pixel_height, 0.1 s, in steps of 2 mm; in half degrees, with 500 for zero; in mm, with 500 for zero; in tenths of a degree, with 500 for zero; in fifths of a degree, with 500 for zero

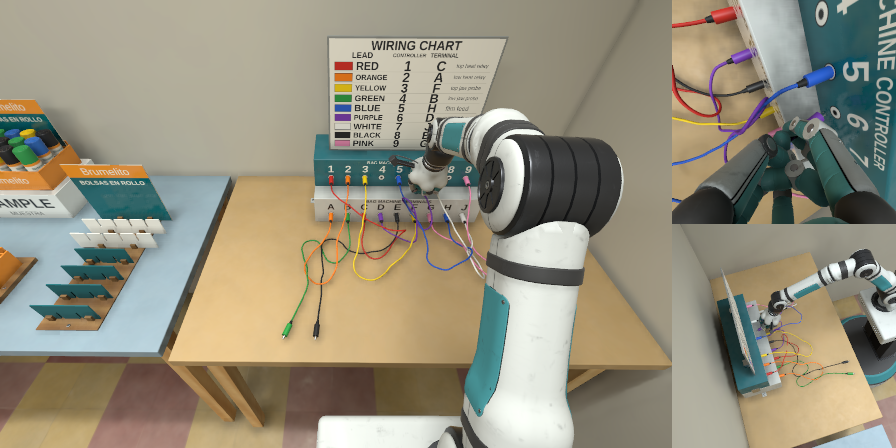R 245 583 710, 0 94 35, 95 -11 28, 18, tips 0 25 105, 10 -3 146, 10 12 147, 5 -10 125, 23 10 79. Base. Head 0 45. Camera 1557, 0 71 71, 100 0 0

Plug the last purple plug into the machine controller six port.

R418192487501505500506t500503494i497506498m502493498r507493488l498497513
